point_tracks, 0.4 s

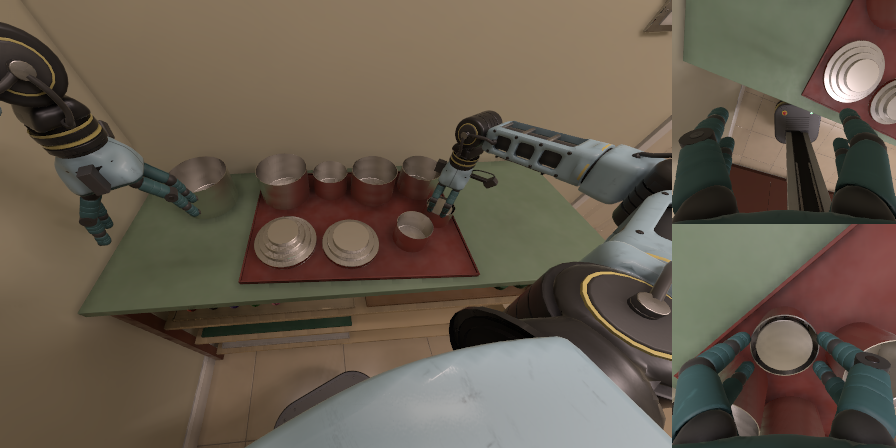R 306 -64 675, 0 62 78, -57 64 -51, 68, tips 19 -42 130, 19 42 131, -19 41 131, -19 -43 131. L -311 -13 391, 0 62 78, 89 -35 28, 112, tips 19 66 131, 19 -66 131, -19 -66 131, -19 66 131. Base. Camera 567, 0 -62 -78
0: (458.1, 167.0, 0.582)
1: (446.2, 192.0, 0.698)
2: (435.8, 210.1, 0.653)
3: (0.019, -0.042, 0.130)
4: (0.019, 0.042, 0.131)
5: (-0.019, 0.041, 0.131)
6: (-0.019, -0.043, 0.131)
10: (89.7, 153.3, 0.297)
11: (190.7, 202.1, 0.409)
12: (102.3, 229.0, 0.372)
13: (0.019, 0.066, 0.131)
14: (0.019, -0.066, 0.131)
15: (-0.019, -0.066, 0.131)
16: (-0.019, 0.066, 0.131)
base: (0.000, 0.000, 0.000)

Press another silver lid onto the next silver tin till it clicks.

0: (459.5, 163.6, 0.574)
1: (448.2, 187.9, 0.695)
2: (435.7, 209.4, 0.642)
3: (0.019, -0.054, 0.131)
4: (0.019, 0.054, 0.131)
5: (-0.019, 0.054, 0.131)
6: (-0.019, -0.054, 0.131)
10: (89.8, 153.3, 0.297)
11: (190.7, 202.0, 0.409)
12: (102.5, 229.0, 0.373)
